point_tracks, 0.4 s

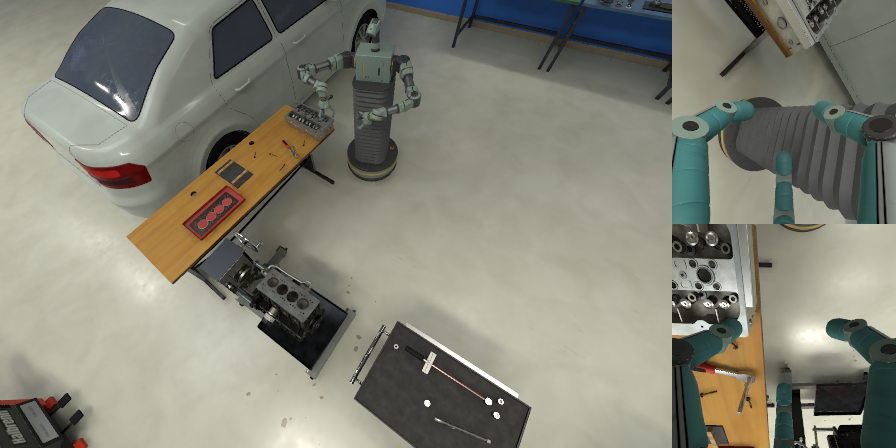R -79 -855 2213, 8 49 87, 39 79 -48, 89, tips 0 -52 146, 46 27 147, -45 26 147. L 188 -791 2162, -42 -12 90, -51 -79 -35, 65, tips 0 40 147, 35 -20 146, -35 -20 146. Base. Camera 2515, -9 -49 -87
0: (323.2, 101.6, 2.109)
1: (322.5, 110.7, 2.239)
2: (327.6, 119.0, 2.187)
3: (0.000, -0.052, 0.146)
4: (0.046, 0.027, 0.147)
5: (-0.045, 0.026, 0.147)
10: (367.5, 117.2, 2.054)
11: (356.8, 115.5, 2.147)
12: (362.0, 125.5, 2.177)
13: (0.000, 0.040, 0.147)
14: (0.035, -0.020, 0.146)
15: (-0.035, -0.020, 0.146)
base: (0.000, 0.000, 0.000)

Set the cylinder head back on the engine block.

0: (323.3, 101.8, 2.108)
1: (322.6, 110.9, 2.239)
2: (327.7, 119.2, 2.186)
4: (0.046, 0.026, 0.147)
5: (-0.046, 0.027, 0.146)
10: (367.6, 117.5, 2.054)
11: (356.9, 115.7, 2.147)
12: (362.1, 125.8, 2.176)
base: (-0.025, -0.016, 0.041)
